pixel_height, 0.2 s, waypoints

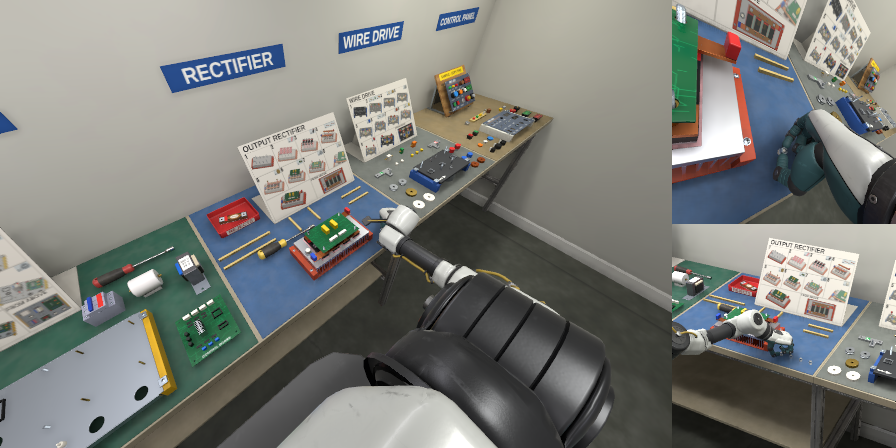R 175 698 597, 0 100 9, -2 -9 100, 3, tips 17 33 106, 18 57 108, 7 44 74, -10 40 66, -22 39 60. Base. Head -40 48. Camera 699, 0 74 67, 100 0 0

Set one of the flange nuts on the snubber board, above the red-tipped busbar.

R382229004500500500497t501503498i501498499m500500497r500500498l501500497 B500500500
